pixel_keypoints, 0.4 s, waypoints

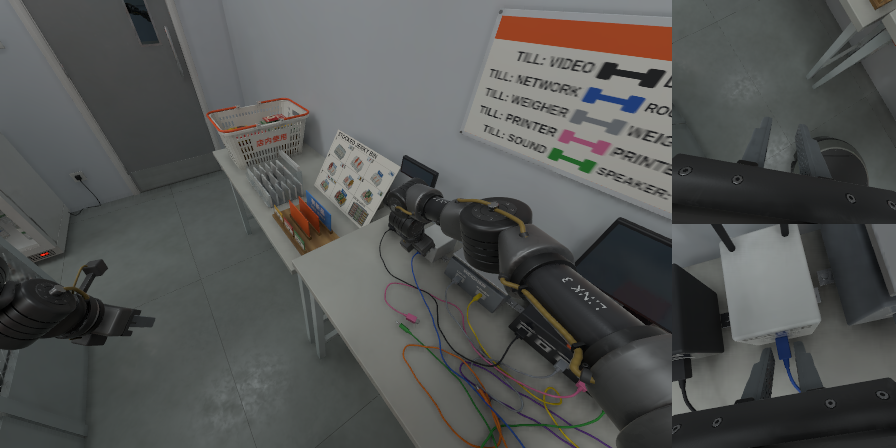R 277 84 853, 42 45 79, 55 56 -62, 25. L -423 208 561, 7 39 92, 99 12 -12, 30. Base. Head 0 42. Camera 681, 0 -74 -67

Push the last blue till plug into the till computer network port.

R571509452573527458584541457 L252637500315644500294639500 B500500500
